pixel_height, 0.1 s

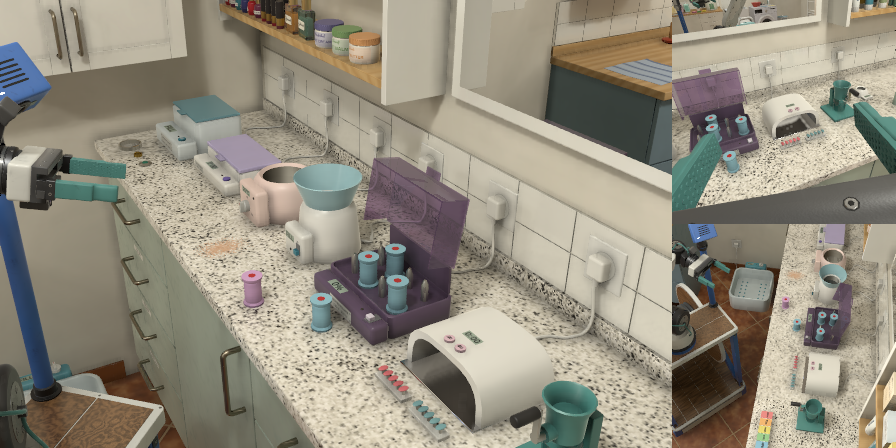R -301 408 924, 97 19 14, 18 -16 -97, 110. Camera 803, 0 46 89, 100 1 0

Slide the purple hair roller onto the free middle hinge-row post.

hold
